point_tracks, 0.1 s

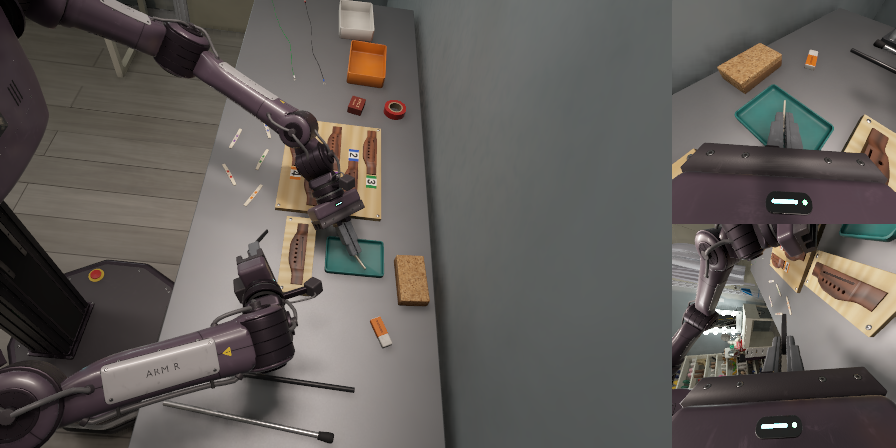R -154 52 871, -24 -54 81, 24 77 58, 7. L 39 55 996, 41 90 13, -81 42 -40, 2. Camera 1675, 11 -55 -82
0: (261.5, 291.4, 0.774)
1: (252.4, 245.0, 0.864)
2: (257.3, 255.4, 0.879)
10: (330.5, 198.2, 0.980)
11: (348.8, 250.4, 0.992)
12: (356.8, 245.9, 1.000)

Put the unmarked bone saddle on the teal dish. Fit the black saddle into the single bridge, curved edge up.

0: (261.4, 291.6, 0.774)
1: (253.0, 246.4, 0.866)
2: (256.6, 254.3, 0.877)
10: (330.0, 199.3, 0.983)
11: (345.1, 253.1, 0.991)
12: (359.5, 245.0, 1.007)
